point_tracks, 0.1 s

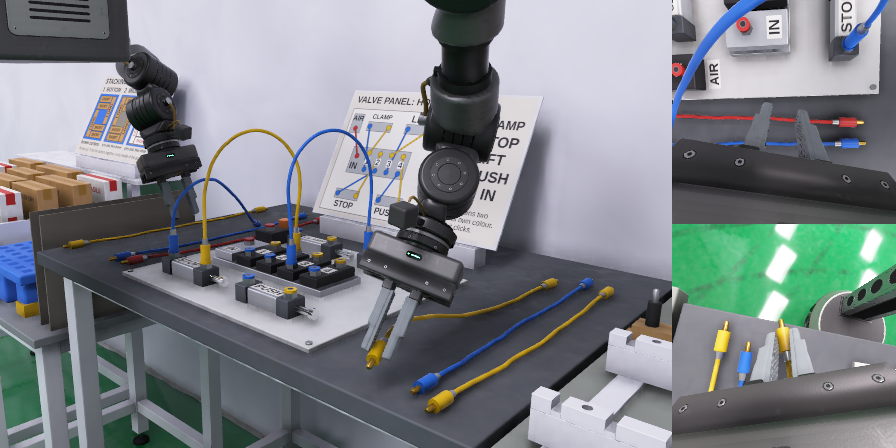R 50 138 720, -40 89 -20, -90 -34 28, 15. L -296 -26 1233, 32 95 -3, -83 26 -50, 30. Camera 345, 1 -97 -23
0: (418.7, 249.5, 0.745)
1: (392.9, 350.3, 0.715)
2: (365.2, 338.3, 0.725)
10: (164.3, 151.5, 1.237)
11: (171.3, 212.9, 1.221)
12: (195.3, 206.5, 1.246)

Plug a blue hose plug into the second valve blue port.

0: (416.8, 238.2, 0.729)
1: (383.6, 337.9, 0.723)
2: (367.3, 330.6, 0.725)
10: (182.1, 145.8, 1.275)
11: (184.7, 206.4, 1.284)
12: (208.3, 200.6, 1.303)
